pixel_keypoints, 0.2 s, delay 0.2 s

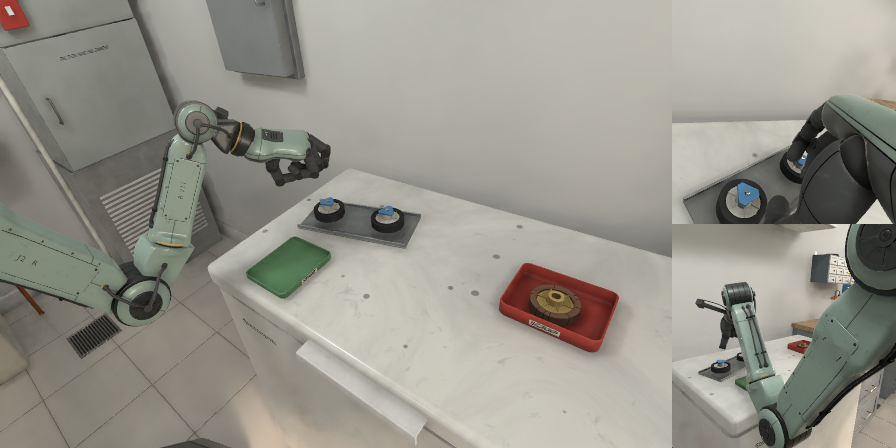R -64 -104 866, 33 58 74, 93 -32 -16, 27, tips 22 24 128, 22 88 130, 8 52 89, -14 48 79. Camera 547, -13 -81 -58

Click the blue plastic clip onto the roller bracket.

R429371467448435475469420471t500500500i500499500m500500501r500500501
